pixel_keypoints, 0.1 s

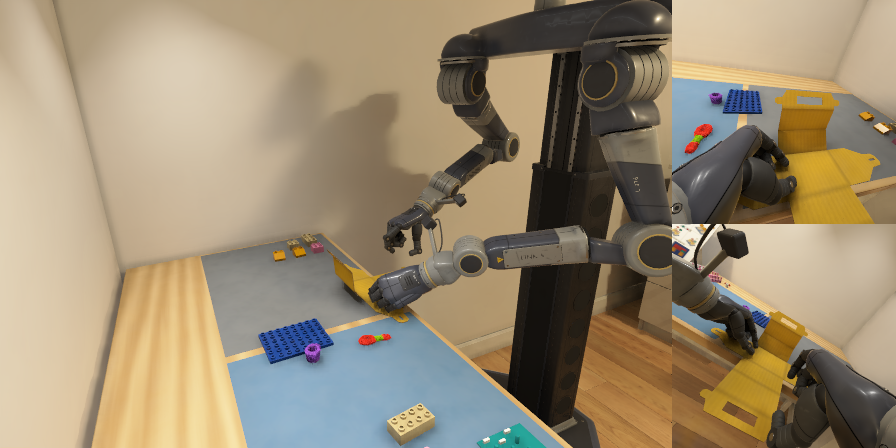R 171 85 1053, -17 98 5, -88 -13 -45, 30, tips 16 15 107, 16 78 107, 6 43 74, -10 40 66, -22 39 59. L 102 162 940, -30 44 85, 89 -18 41, 6, tips 16 -32 125, 15 -63 126, 6 -44 75, -10 -40 66, -21 -39 60. Base. Camera 1263, -5 -94 -33

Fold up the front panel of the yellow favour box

R579496518576564515562560514t500500500i500500500m500500499r500500500l500500500 L564579503549602504536607501t492504500i499500500m500500500r500499500l501500500 B500500500
